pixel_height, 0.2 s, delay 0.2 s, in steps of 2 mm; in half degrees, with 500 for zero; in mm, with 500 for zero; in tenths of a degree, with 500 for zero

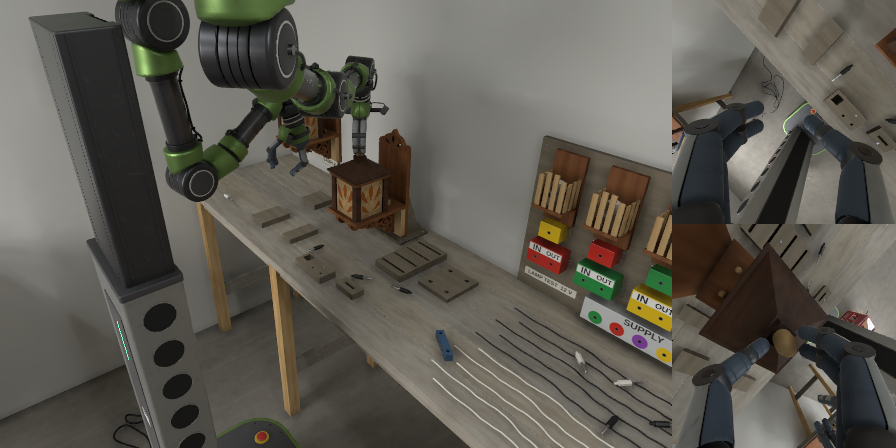R 58 566 1450, -3 96 -28, -10 -28 -95, 32, tips 0 -25 145, 12 24 146, -12 24 146. L -170 596 1392, -34 93 16, 89 37 -26, 44, tips 0 31 145, 12 -30 146, -12 -30 146. Base. Camera 1711, -1 50 87, 100 3 0

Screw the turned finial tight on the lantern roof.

R359147572500481500501t500499500i500501500m500500501 L283166558500500500499t500499500i500500500m500500500 B500500500
